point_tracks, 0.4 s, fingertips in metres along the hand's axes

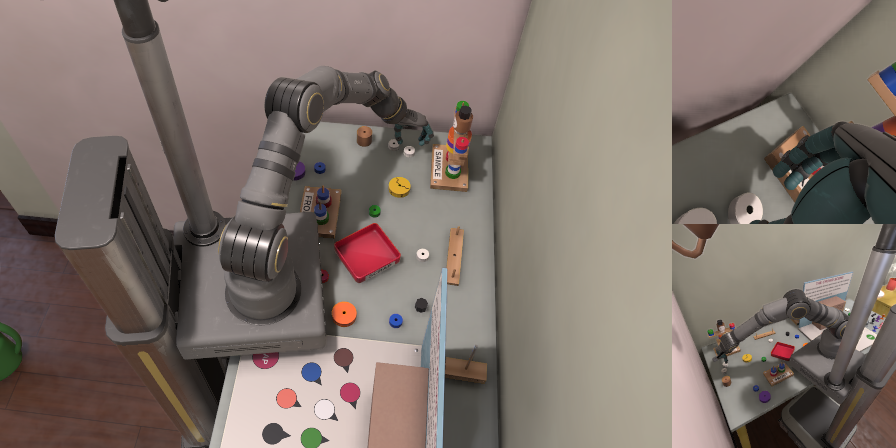R 184 -207 1535, 1 57 82, 100 -7 4, 39, tips 13 14 104, 18 65 105, 3 65 105. Base. Camera 1961, -1 -56 -83
0: (414.8, 103.4, 1.436)
1: (398.1, 139.5, 1.534)
2: (421.7, 138.0, 1.536)
3 thumb: (0.013, 0.014, 0.104)
4 index: (0.018, 0.065, 0.105)
5 middle: (0.003, 0.065, 0.105)
base: (0.000, 0.000, 0.000)

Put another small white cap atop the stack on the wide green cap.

0: (413.7, 113.1, 1.462)
1: (398.9, 147.9, 1.560)
2: (419.0, 146.6, 1.562)
3 thumb: (0.013, 0.019, 0.104)
4 index: (0.018, 0.060, 0.105)
5 middle: (0.004, 0.060, 0.105)
